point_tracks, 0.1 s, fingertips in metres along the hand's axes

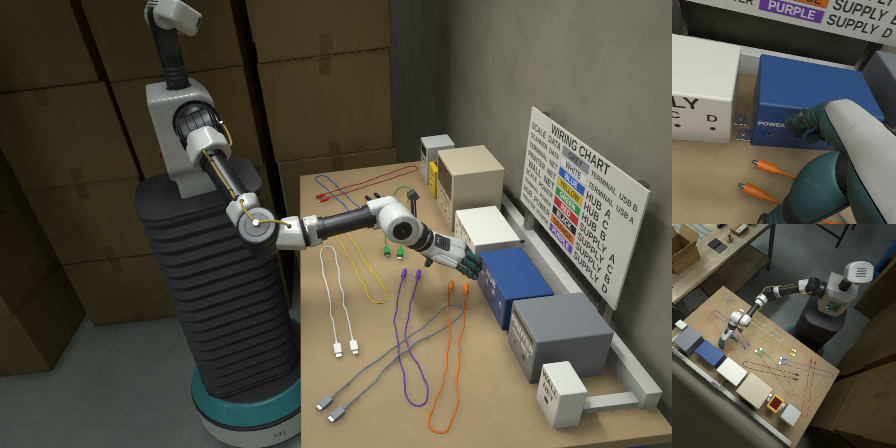R 288 101 1148, 25 58 78, 95 2 -32, 96, tips 15 -12 123, 21 106 124, 6 108 125, -12 105 122, -28 104 102. Base. Camera 1658, -10 -84 -53
0: (447.5, 237.0, 1.054)
1: (426.9, 262.4, 1.166)
2: (474.7, 264.8, 1.129)
3 thumb: (0.015, -0.012, 0.123)
4 index: (0.021, 0.106, 0.124)
5 middle: (0.006, 0.108, 0.125)
6 ring: (-0.012, 0.105, 0.122)
7 little: (-0.028, 0.104, 0.102)
base: (0.000, 0.000, 0.000)

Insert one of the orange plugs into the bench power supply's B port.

0: (448.5, 239.4, 1.051)
1: (426.2, 264.0, 1.164)
2: (473.9, 269.2, 1.126)
5 middle: (0.003, 0.105, 0.126)
6 ring: (-0.013, 0.106, 0.122)
